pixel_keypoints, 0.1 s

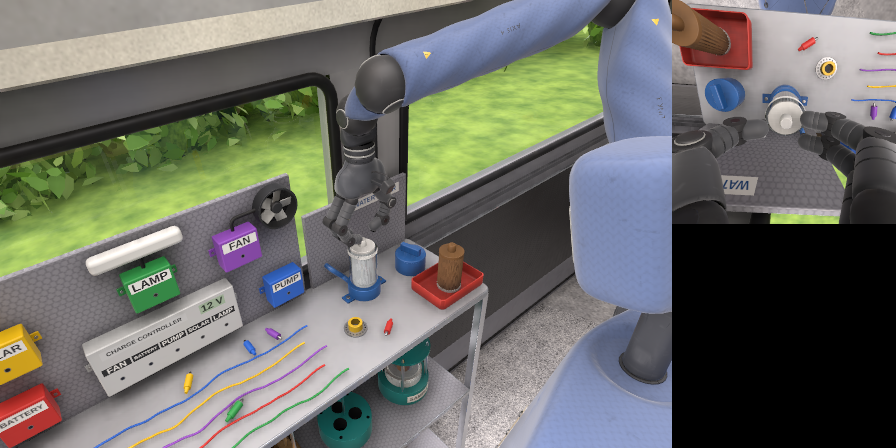R 59 21 921, 8 84 54, -80 37 -47, 36, tips 0 -30 158, 15 28 160, -15 29 160. Camera 676, -7 -84 -54

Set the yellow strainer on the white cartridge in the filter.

R524438494537504496514521493t500499500i500501500m500501500
